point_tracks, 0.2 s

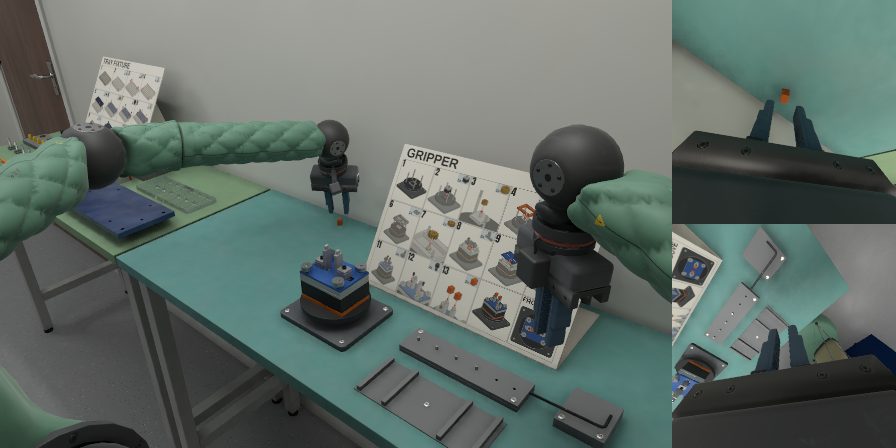R 257 127 647, 5 89 46, 25 43 -87, 14. L 7 -41 1356, 10 72 68, -98 -4 19, 28. Camera 1487, -5 -89 -46
0: (562.3, 241.8, 0.592)
1: (540.0, 320.2, 0.662)
2: (556.6, 337.1, 0.633)
10: (332.9, 169.3, 1.274)
11: (328.4, 206.6, 1.361)
12: (347.2, 207.3, 1.352)

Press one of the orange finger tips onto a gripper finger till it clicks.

0: (562.1, 241.8, 0.592)
1: (539.9, 320.1, 0.662)
2: (556.5, 337.1, 0.633)
10: (333.5, 176.7, 1.283)
11: (328.8, 213.3, 1.369)
12: (347.5, 214.1, 1.360)
